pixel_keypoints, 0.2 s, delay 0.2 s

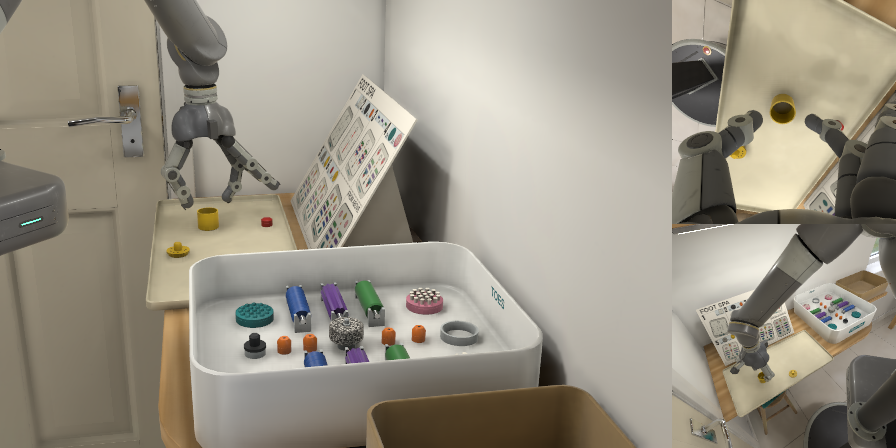R -241 -56 1543, 1 94 35, 89 -17 42, 55, tips 0 -40 176, 30 122 159, 0 38 178, -30 122 159. Base. Camera 539, 0 -94 -34

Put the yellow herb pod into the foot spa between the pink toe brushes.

R367379505356475507387467503t500507500i500502498m500491500r500502498 B500500500
